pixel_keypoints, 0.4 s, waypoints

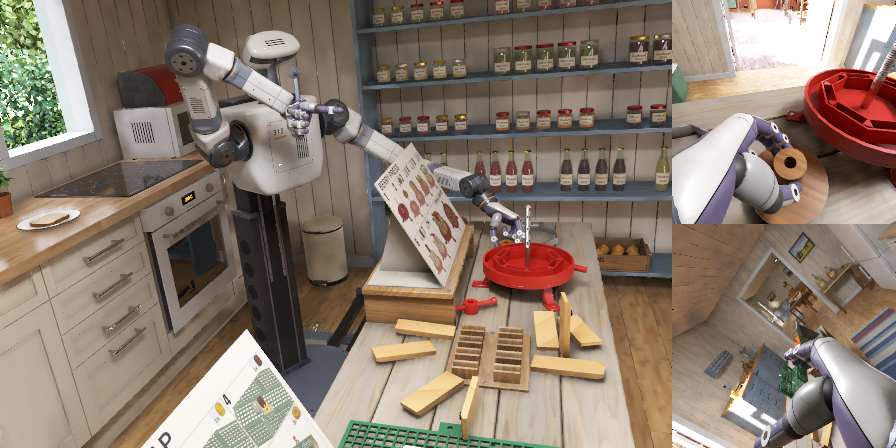R -33 -257 1370, 74 17 -65, -67 29 -68, 96, tips 15 -12 123, 21 106 124, 4 106 125, -13 107 122, -28 104 102. L 505 61 1728, -12 95 -28, -94 -1 34, 35, tips 15 -21 124, 24 -72 125, 6 -71 125, -10 -40 62, -21 -39 56. Base. Camera 744, -11 -94 -34

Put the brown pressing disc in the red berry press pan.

R450333500 L669465497660522496674523498t501486497i499508498m500507498r500500496l500500498 B500500500
